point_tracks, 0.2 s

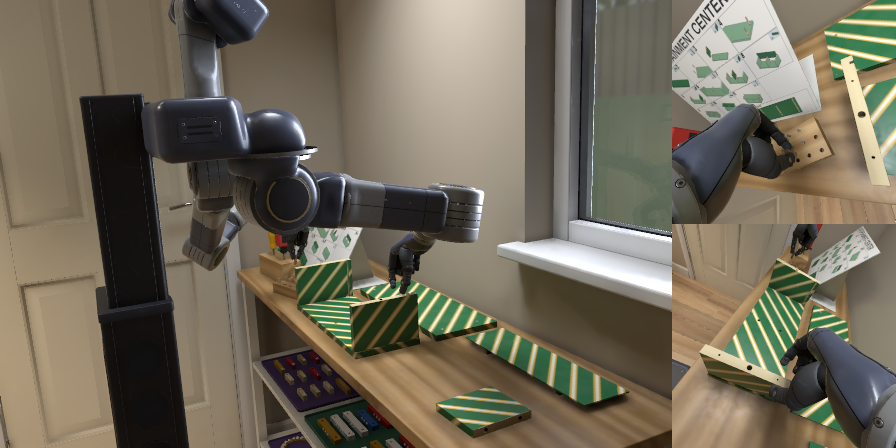R 145 143 1381, -14 99 9, -35 -13 93, 19, tips 15 23 124, 16 70 125, 6 43 74, -10 40 66, -22 39 60. L -119 93 1787, -6 99 13, -67 6 -74, 0, tips 14 -36 124, 16 -54 125, 7 -44 66, -10 -42 59, -22 -41 53. Base. Camera 1330, -6 -98 -20
0: (405.0, 233.7, 1.371)
1: (401.0, 286.4, 1.363)
2: (393.6, 282.6, 1.399)
3: (0.015, 0.023, 0.124)
4: (0.016, 0.070, 0.125)
5: (0.006, 0.043, 0.074)
6: (-0.010, 0.040, 0.066)
7: (-0.022, 0.039, 0.060)
10: (297.4, 214.2, 1.772)
11: (293.0, 254.0, 1.780)
12: (297.8, 253.4, 1.795)
13: (0.014, -0.036, 0.124)
14: (0.016, -0.054, 0.125)
15: (0.007, -0.044, 0.066)
16: (-0.010, -0.042, 0.059)
17: (-0.022, -0.041, 0.053)
base: (0.000, 0.000, 0.000)

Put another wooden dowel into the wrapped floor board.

0: (404.8, 233.7, 1.371)
1: (400.8, 286.4, 1.363)
2: (393.4, 282.6, 1.399)
4: (0.015, 0.070, 0.125)
7: (-0.021, 0.039, 0.060)
10: (307.9, 207.9, 1.738)
11: (301.0, 248.4, 1.741)
12: (305.6, 248.2, 1.757)
13: (0.016, -0.046, 0.122)
14: (0.018, -0.044, 0.122)
15: (0.006, -0.044, 0.065)
16: (-0.010, -0.042, 0.057)
17: (-0.022, -0.042, 0.052)
